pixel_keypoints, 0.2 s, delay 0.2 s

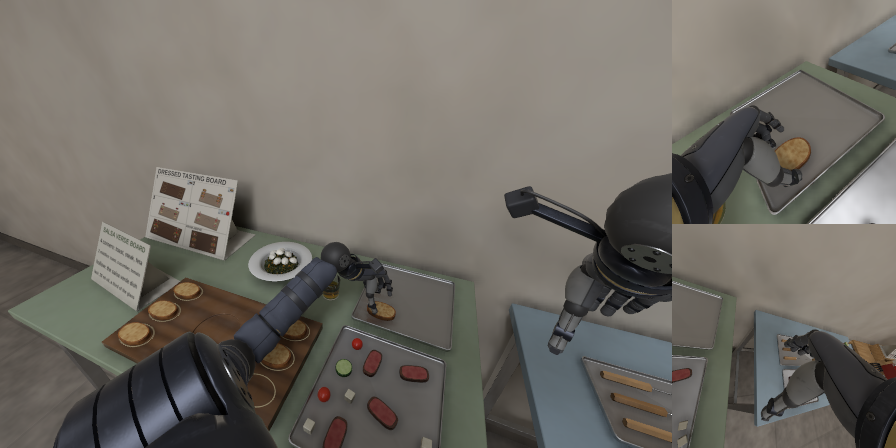R 317 129 355, 0 86 51, 78 -32 54, 96, tips 15 -12 123, 21 106 124, 4 106 125, -13 107 122, -28 104 102. L 132 218 751, 29 92 27, -63 39 -67, 46, tips 15 -5 125, 15 -89 126, 6 -43 74, -10 -40 66, -22 -40 59. Base. Camera 619, 0 -86 -51

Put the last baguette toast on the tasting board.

R781532501 L534570520539633524550615515t500497500i500503500m500500500r500500499l500500500 B500500500
